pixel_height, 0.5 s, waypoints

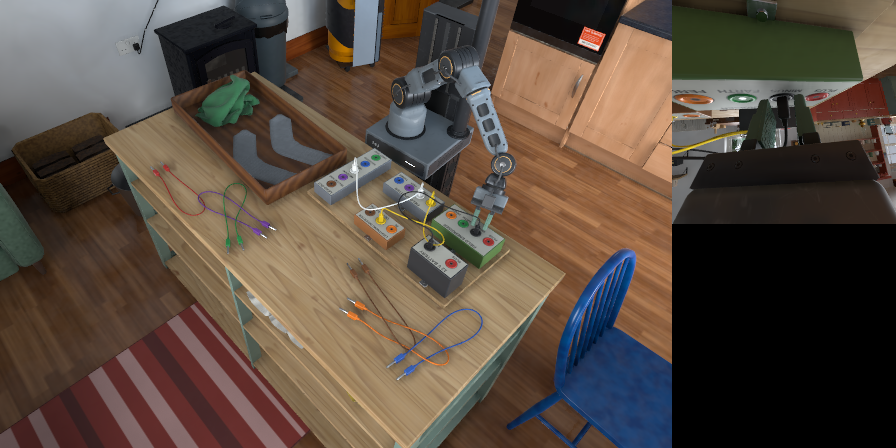R 450 1068 968, -29 80 -53, 89 2 -46, 26. Base. Camera 1171, 1 74 67, 100 -1 0

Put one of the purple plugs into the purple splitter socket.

R480210143500502499508 B500500500
